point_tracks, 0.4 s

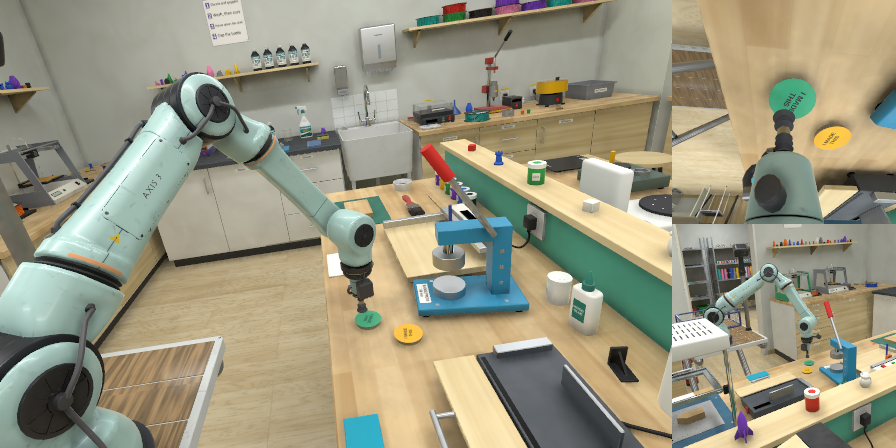R 60 196 866, 13 92 38, 92 -26 30, 40. Camera 1423, -13 -91 -39
0: (355.4, 262.7, 0.820)
1: (349.4, 313.1, 0.857)
2: (373.0, 304.5, 0.875)

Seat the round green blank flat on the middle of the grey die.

0: (356.8, 274.4, 0.832)
1: (358.7, 320.7, 0.875)
2: (366.5, 317.8, 0.881)
